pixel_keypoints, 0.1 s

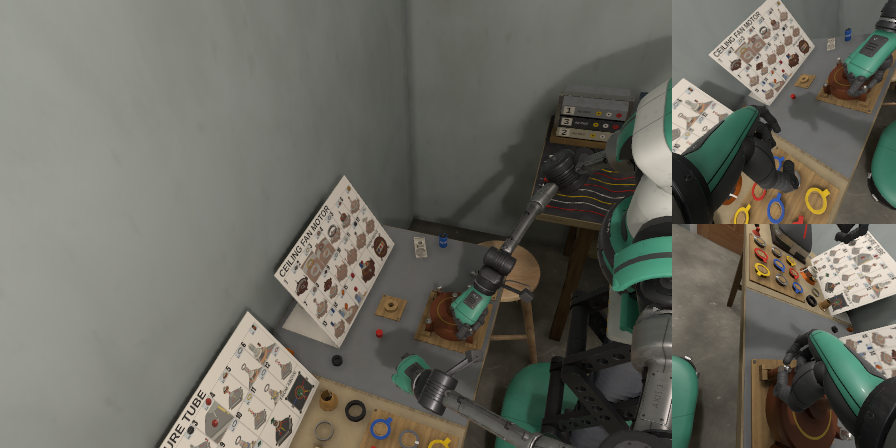R 357 288 1330, 14 70 70, -80 50 -34, 4, tips 18 34 106, 18 62 108, 7 45 63, -10 43 56, -22 42 51. L 195 354 1107, 29 62 73, 52 54 -66, 31, tips 16 -15 107, 16 -78 108, 6 -44 75, -10 -40 66, -22 -39 59. Base. Camera 1235, -13 -71 -70

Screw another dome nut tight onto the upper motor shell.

R634619501633656501631663500t500501500i500499500m500499501r500500500l501500500 L578704500595753498579723502t500500501i500500501m499500500r500500500l500500500 B500500500
